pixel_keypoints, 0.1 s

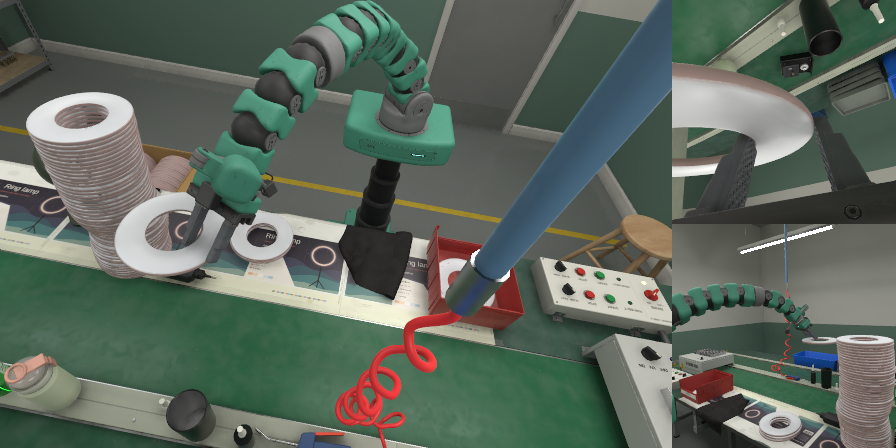R -230 39 576, -46 87 16, 82 49 -30, 48. Camera 860, 11 -65 -75

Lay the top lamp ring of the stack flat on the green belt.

R403478553365555546388579555
